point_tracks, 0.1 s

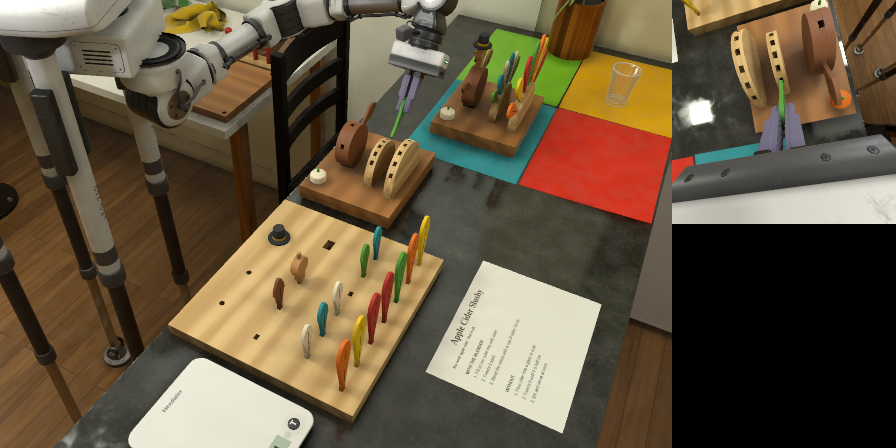R 142 -245 1304, -28 94 21, -87 -34 35, 5. Base. Camera 844, 2 -73 -68
0: (421.4, 47.7, 1.279)
1: (409.0, 106.8, 1.300)
2: (398.0, 103.5, 1.308)
base: (0.000, 0.000, 0.000)

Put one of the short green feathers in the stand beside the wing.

0: (420.5, 49.5, 1.280)
1: (407.0, 108.2, 1.301)
2: (398.2, 105.6, 1.308)
